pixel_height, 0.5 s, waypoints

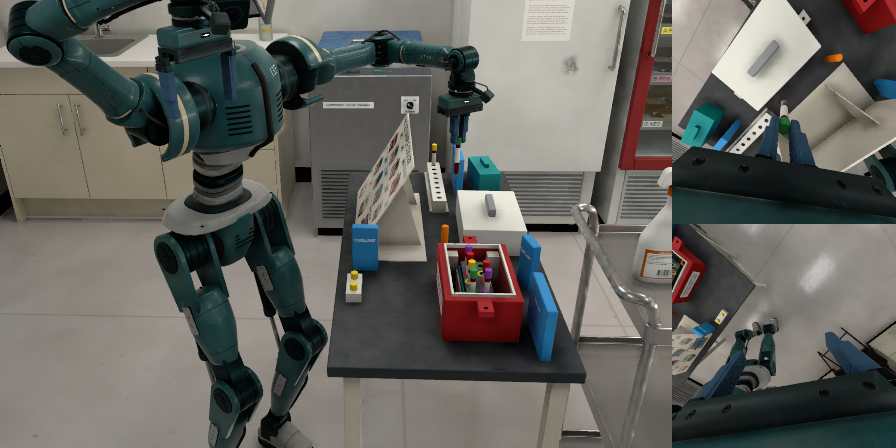R -221 309 1036, 0 100 0, -62 0 -78, 110. L 309 610 1655, 0 100 1, -90 1 -44, 15. Base. Camera 880, -1 46 89, 100 2 0

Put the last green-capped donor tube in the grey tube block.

R202100571 L473164275499500500494 B500500500
